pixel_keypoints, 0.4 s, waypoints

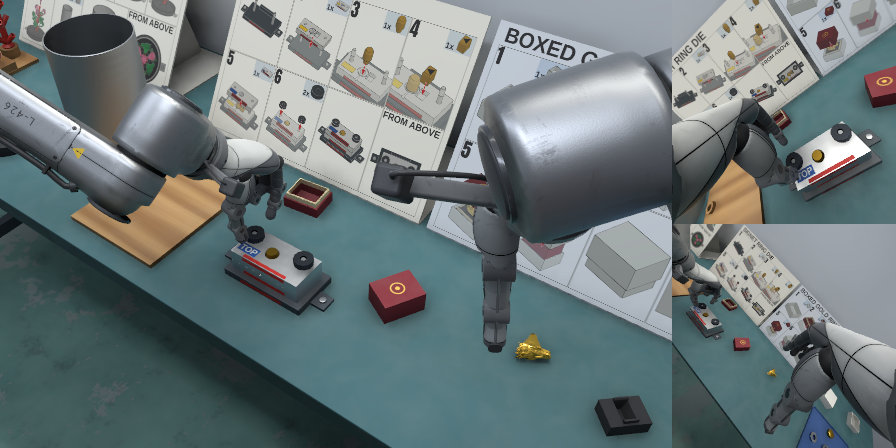R 127 40 549, 0 73 69, 28 -66 70, 104, tips 9 -10 133, 25 112 135, 7 113 135, -11 113 131. L -102 -6 912, 1 73 69, -58 56 -59, 25, tips 13 -19 135, 17 -73 135, 7 -47 80, -11 -43 71. Base. Camera 688, -1 -73 -69

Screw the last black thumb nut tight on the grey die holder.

R686392506648658505667495504 L403387502404504507420484498t502487499i500499500m500500500r500500500 B501500500
